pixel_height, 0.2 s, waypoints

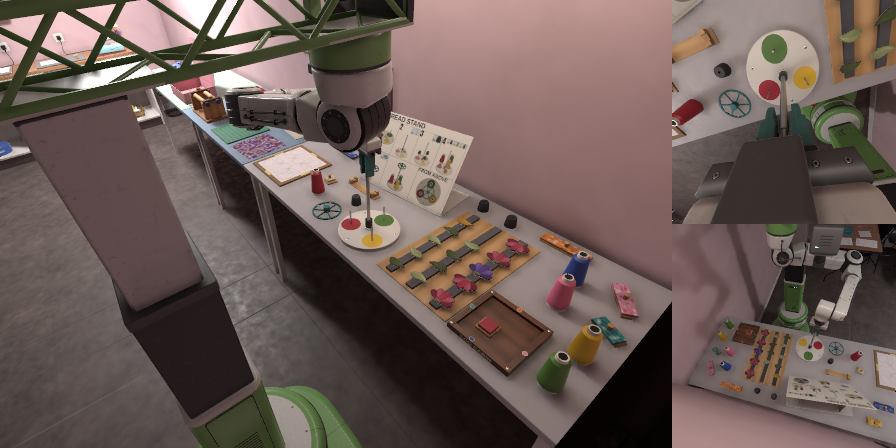R 54 603 1041, 0 100 0, 44 0 -90, 21. Base. Camera 851, -5 61 79, 100 8 0

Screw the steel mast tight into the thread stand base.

R366170249500397500500 B500500500
